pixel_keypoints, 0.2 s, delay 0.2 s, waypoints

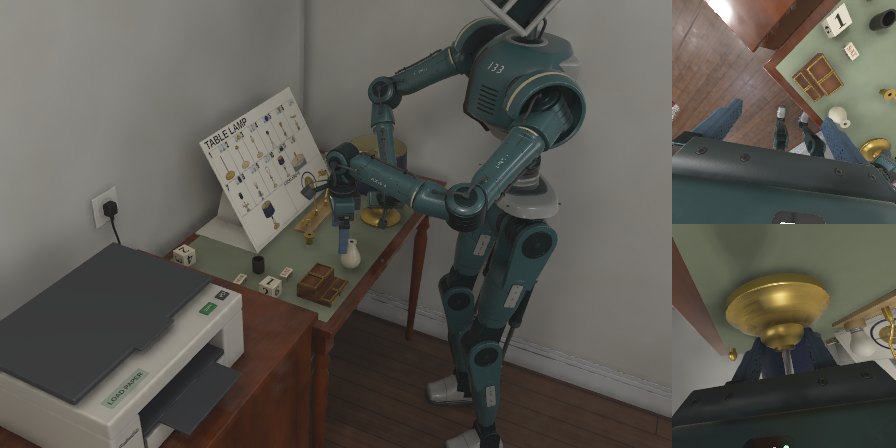R 145 -59 2192, -8 16 98, -100 0 -8, 54. L 9 27 1674, -4 84 54, -13 -54 83, 110. Base. Camera 1885, 4 -84 -54

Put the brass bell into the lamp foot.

R550461501553473501534473501 L505451500 B500500500
